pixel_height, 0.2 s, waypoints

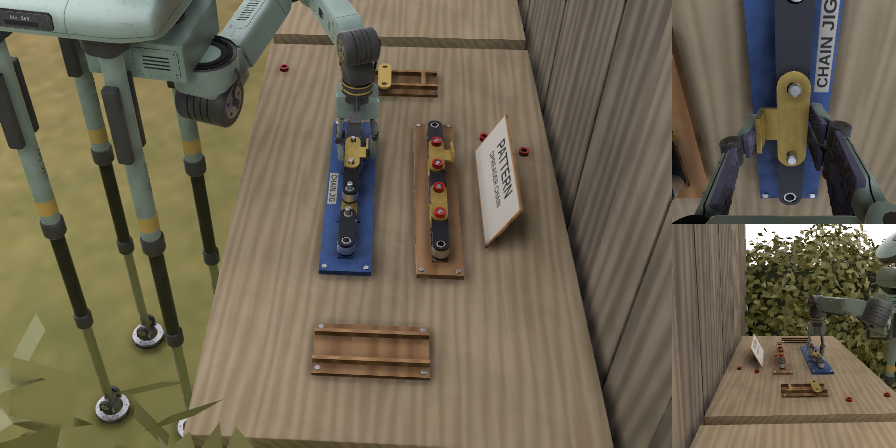R 38 1064 1379, 0 100 0, -100 0 6, 49. Base. Camera 1125, 0 68 73, 100 1 0

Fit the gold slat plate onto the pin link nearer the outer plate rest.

R356147061500500500511 B500500500
